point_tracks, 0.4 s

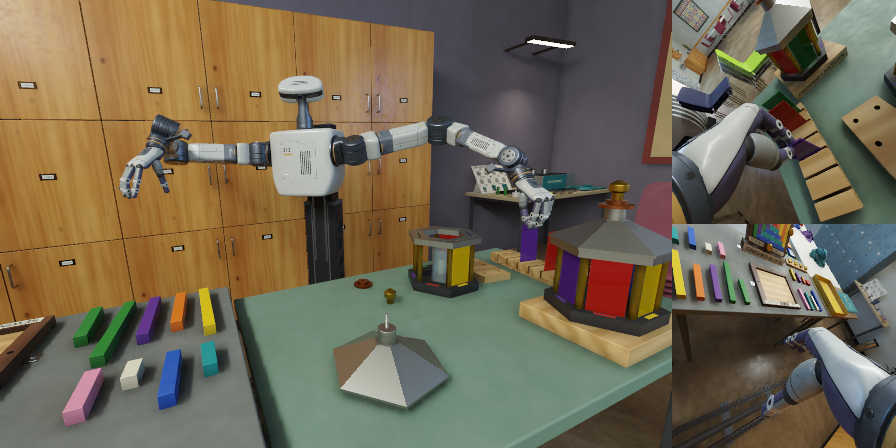R -572 -99 972, 4 98 21, -35 21 -91, 96, tips 15 -12 123, 21 106 124, 4 106 125, -13 107 122, -28 104 102. L 592 0 960, 4 98 20, -25 -19 95, 0, tips 15 -37 124, 24 -52 126, 6 -52 125, -10 -40 63, -21 -39 57. Base. Camera 368, -4 -98 -21
0: (142.9, 150.8, 0.947)
1: (165.2, 188.7, 1.025)
2: (131.6, 193.0, 0.919)
3: (0.015, -0.012, 0.123)
4: (0.021, 0.106, 0.124)
5: (0.004, 0.106, 0.125)
6: (-0.013, 0.107, 0.122)
7: (-0.028, 0.104, 0.102)
10: (533.3, 183.4, 0.936)
11: (527.0, 222.4, 0.969)
12: (532.5, 223.6, 0.950)
13: (0.015, -0.037, 0.124)
14: (0.024, -0.052, 0.126)
15: (0.006, -0.052, 0.125)
16: (-0.010, -0.040, 0.063)
17: (-0.021, -0.039, 0.057)
base: (0.000, 0.000, 0.000)

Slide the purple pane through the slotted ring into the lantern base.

0: (142.9, 150.7, 0.947)
1: (165.2, 188.6, 1.025)
2: (131.6, 193.0, 0.919)
10: (534.5, 169.4, 0.927)
11: (528.1, 209.3, 0.961)
12: (533.7, 210.3, 0.942)
13: (0.016, -0.052, 0.119)
14: (0.022, -0.043, 0.123)
15: (0.006, -0.046, 0.122)
16: (-0.010, -0.041, 0.059)
17: (-0.020, -0.040, 0.054)
